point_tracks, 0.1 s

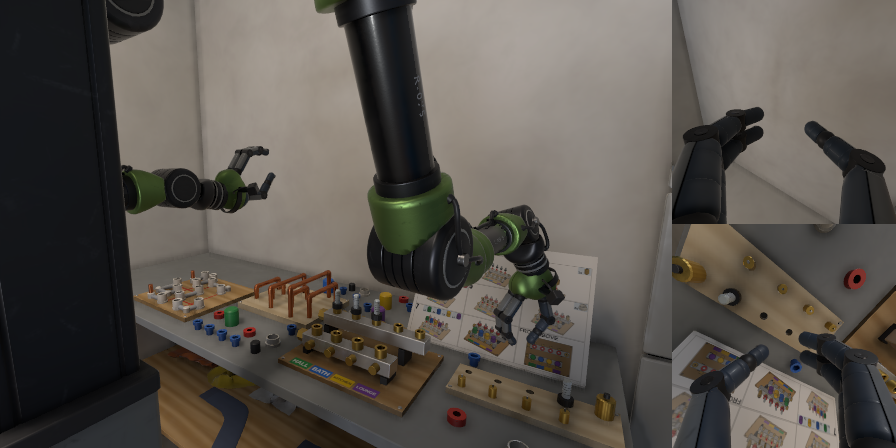R 382 231 725, -12 98 17, -99 -10 -13, 33, tips 0 -25 146, 12 24 147, -12 24 147. L -167 -138 824, 51 -58 64, 26 81 52, 44, tips 0 31 145, 12 -30 147, -12 -30 147. Base. Camera 481, 0 -99 -17
0: (532.5, 279.7, 0.704)
1: (531.2, 335.5, 0.728)
2: (507.9, 333.9, 0.722)
3: (0.000, -0.025, 0.146)
4: (0.012, 0.024, 0.147)
5: (-0.012, 0.024, 0.147)
10: (227.9, 191.0, 0.747)
11: (268.8, 176.6, 0.841)
12: (258.7, 152.0, 0.807)
13: (0.000, 0.031, 0.145)
14: (0.012, -0.030, 0.147)
15: (-0.012, -0.030, 0.147)
base: (0.000, 0.000, 0.000)

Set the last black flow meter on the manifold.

0: (565.8, 297.6, 0.679)
1: (565.8, 354.1, 0.705)
2: (544.3, 355.7, 0.691)
3: (0.000, -0.026, 0.146)
4: (0.012, 0.025, 0.147)
5: (-0.012, 0.025, 0.147)
10: (228.0, 191.1, 0.748)
11: (268.8, 176.6, 0.841)
12: (258.7, 152.0, 0.807)
13: (0.000, 0.032, 0.145)
